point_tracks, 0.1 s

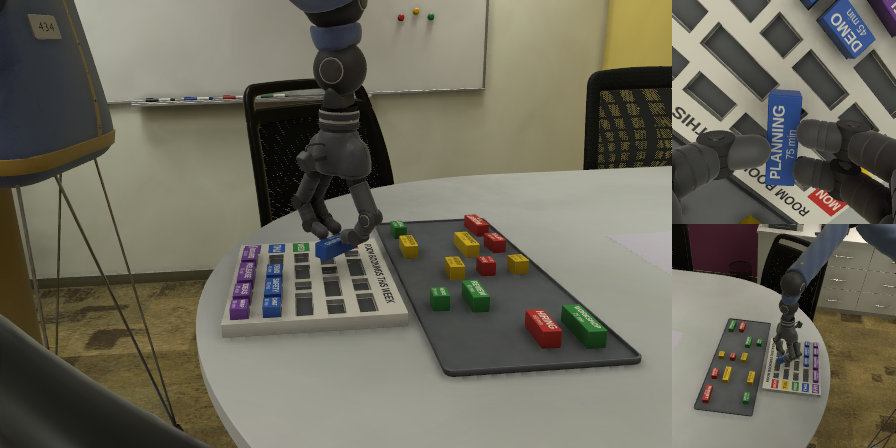R 1 23 898, -2 93 36, -74 -26 63, 17, tips 0 -21 159, 15 18 160, -15 18 160. Base. Camera 359, -3 -96 -29
0: (337.2, 164.5, 0.854)
1: (344.5, 240.5, 0.886)
2: (327.6, 234.2, 0.909)
3: (0.000, -0.021, 0.159)
4: (0.015, 0.018, 0.160)
5: (-0.015, 0.018, 0.160)
base: (0.000, 0.000, 0.000)

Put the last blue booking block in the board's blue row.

0: (314.0, 162.6, 0.871)
1: (317.3, 235.7, 0.909)
2: (305.2, 233.2, 0.917)
3: (0.000, -0.019, 0.157)
4: (0.015, 0.016, 0.159)
5: (-0.015, 0.015, 0.159)
